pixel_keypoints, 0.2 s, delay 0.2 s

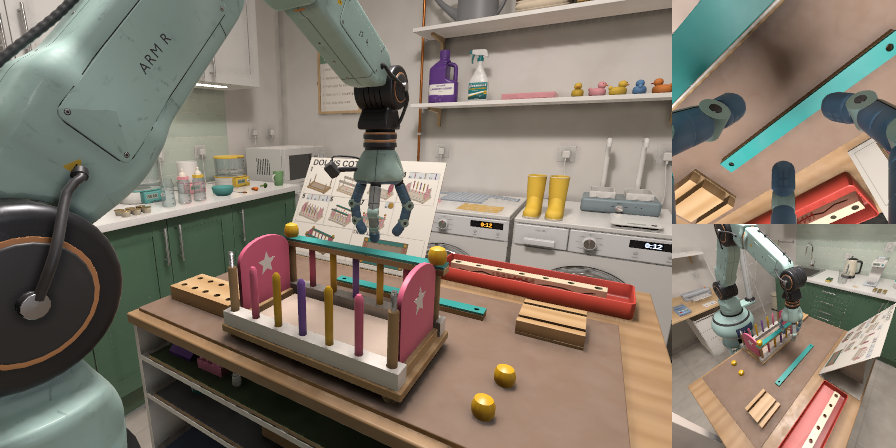R 79 11 727, 0 97 23, 25 -22 94, 57, tips 0 -37 147, 32 18 147, -32 18 147. Base. Camera 354, -1 -97 -24

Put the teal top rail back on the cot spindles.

R567467572558563580571546563t500500500i500500500m500500500
